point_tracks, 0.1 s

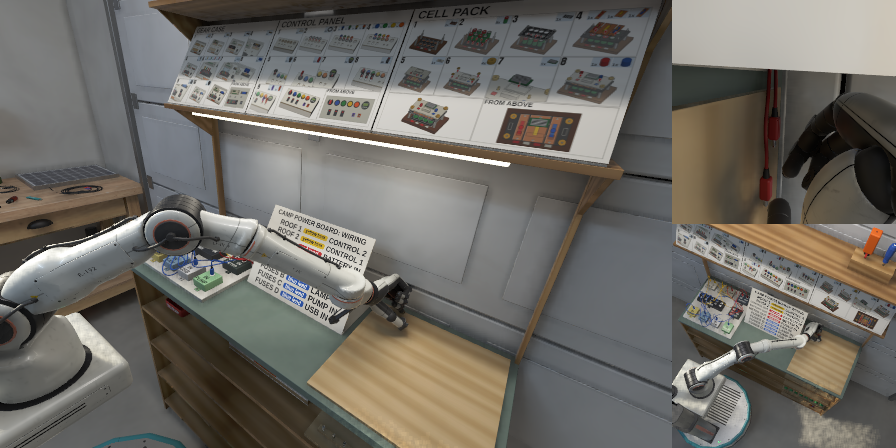R 217 292 940, 73 66 19, 13 -40 91, 13, tips 24 43 155, 25 91 157, 9 62 106, -14 57 94, -30 56 84. Base. Camera 662, 6 -91 -40
0: (377.6, 292.9, 0.918)
1: (405.0, 320.2, 0.925)
2: (404.1, 313.0, 0.955)
3: (0.024, 0.043, 0.155)
4: (0.025, 0.091, 0.157)
5: (0.009, 0.062, 0.106)
6: (-0.014, 0.057, 0.094)
7: (-0.030, 0.056, 0.084)
base: (0.000, 0.000, 0.000)

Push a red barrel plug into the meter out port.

0: (376.9, 296.4, 0.924)
1: (403.7, 323.9, 0.932)
2: (402.9, 316.8, 0.961)
3: (0.025, 0.043, 0.155)
4: (0.025, 0.091, 0.156)
5: (0.009, 0.062, 0.105)
